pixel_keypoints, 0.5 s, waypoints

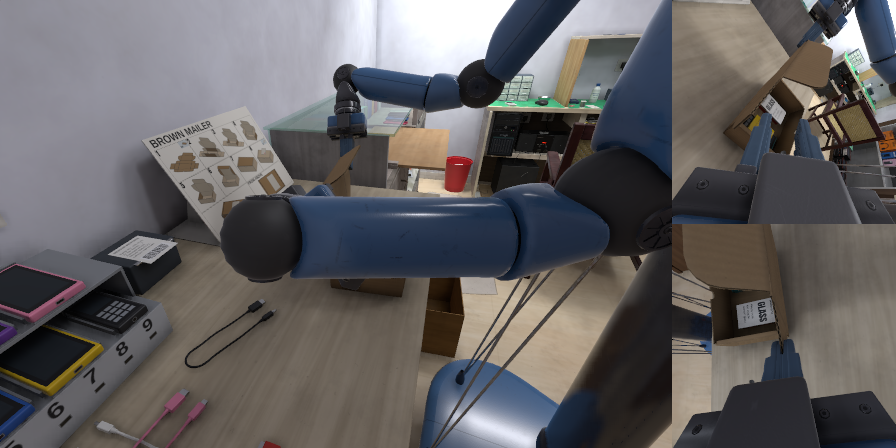R 29 -151 793, -1 100 -8, -97 2 26, 2. L -16 -17 496, 22 -13 97, 78 -57 -25, 30. Base. Camera 1266, -3 -86 -51

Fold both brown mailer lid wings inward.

R510342499513409501508410498 L451460497493475502465492493 B500500500
